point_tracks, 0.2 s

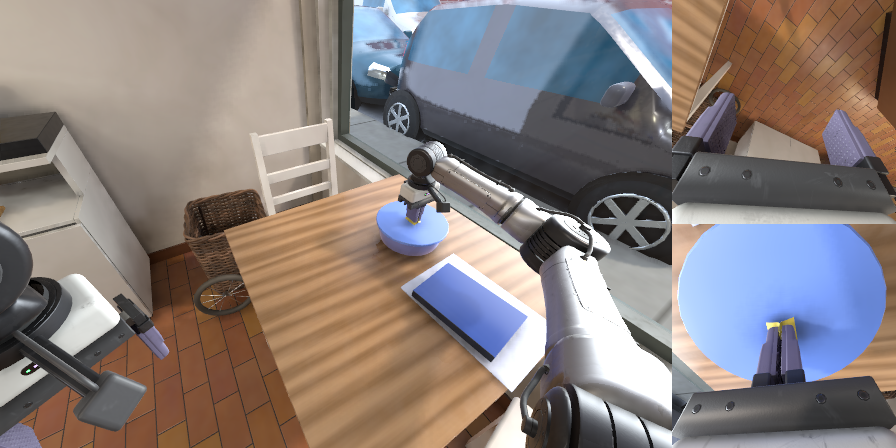R 223 -26 773, 0 77 63, -87 31 -38, 2. L -224 151 251, 0 77 64, -56 53 -64, 94. Camera 1321, 0 -77 -64
0: (421.3, 177.1, 0.697)
1: (415.7, 212.8, 0.777)
2: (409.9, 215.1, 0.769)
10: (-11.4, 313.9, 0.175)
11: (13.2, 450.4, 0.215)
12: (154.7, 336.8, 0.288)

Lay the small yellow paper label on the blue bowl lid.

0: (421.4, 177.0, 0.697)
1: (416.3, 212.6, 0.778)
2: (409.7, 215.2, 0.768)
10: (-11.3, 314.3, 0.175)
11: (13.3, 450.8, 0.215)
12: (154.7, 337.0, 0.288)
